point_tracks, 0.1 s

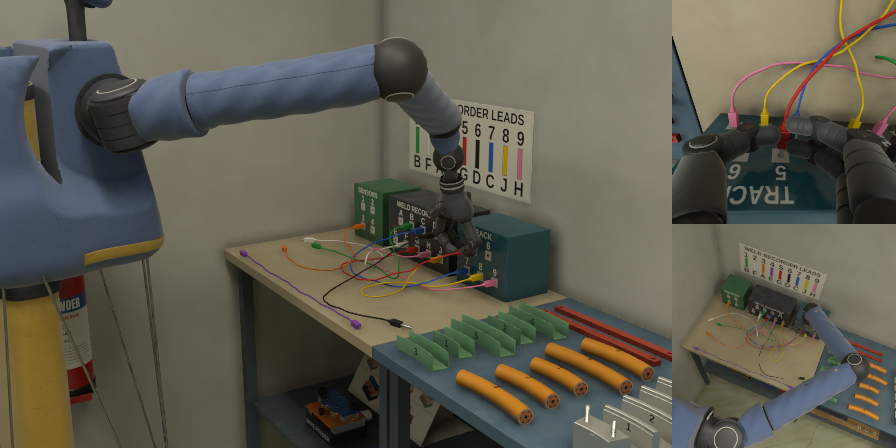R 318 73 2136, 17 90 41, -53 -27 81, 5, tips 0 -15 159, 15 11 159, -15 14 160. Base. Camera 739, -2 -97 -26
0: (454.2, 209.4, 2.087)
1: (462.8, 253.3, 2.126)
2: (456.4, 250.3, 2.147)
3: (0.000, -0.015, 0.159)
4: (0.015, 0.011, 0.159)
5: (-0.015, 0.014, 0.160)
base: (0.000, 0.000, 0.000)

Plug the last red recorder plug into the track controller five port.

0: (458.6, 208.5, 2.094)
1: (466.5, 251.9, 2.135)
2: (461.4, 249.6, 2.151)
3: (0.000, 0.001, 0.148)
4: (0.015, 0.000, 0.153)
5: (-0.015, -0.001, 0.152)
